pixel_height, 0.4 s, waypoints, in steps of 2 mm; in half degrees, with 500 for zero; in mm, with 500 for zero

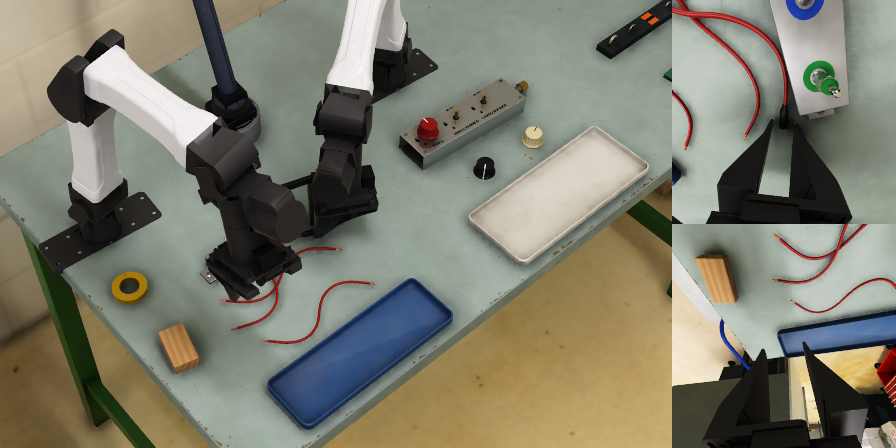R -130 1319 933, 14 95 -27, 78 6 63, 44. L -31 1444 1141, -1 100 -5, -22 5 97, 26. Camera 2318, 0 78 62, 100 0 0

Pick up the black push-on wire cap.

R244286500 L315226436501500501488
